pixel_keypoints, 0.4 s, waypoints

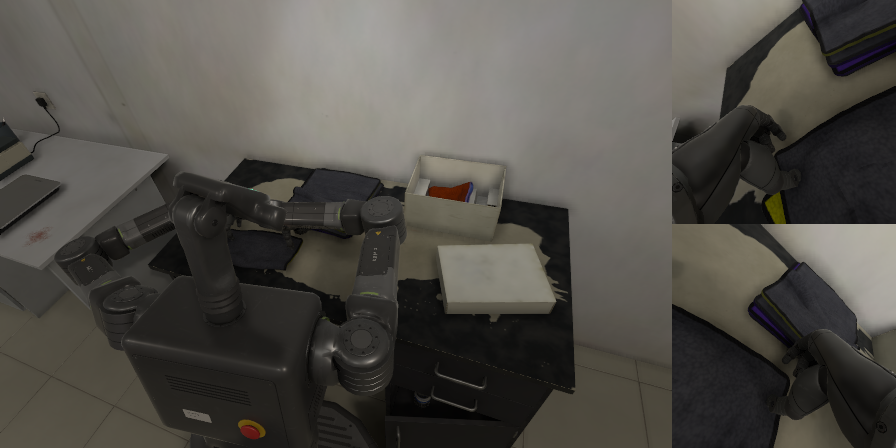R -126 45 1198, 10 73 68, 31 -67 67, 32, tips 15 14 124, 15 79 126, 6 43 74, -10 40 66, -21 39 60. L -332 21 1252, 9 75 66, -17 66 -73, 30, tips 15 -16 124, 15 -78 125, 6 -43 74, -10 -40 66, -21 -39 59. Base. Camera 870, -10 -71 -70

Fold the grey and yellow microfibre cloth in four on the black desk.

R453478501457527504461513498t501506500i500495500m500500500r500500500l500500500 L389466500397514504402502498t500495500i500505500m500500500r500500500l500500500 B500500500
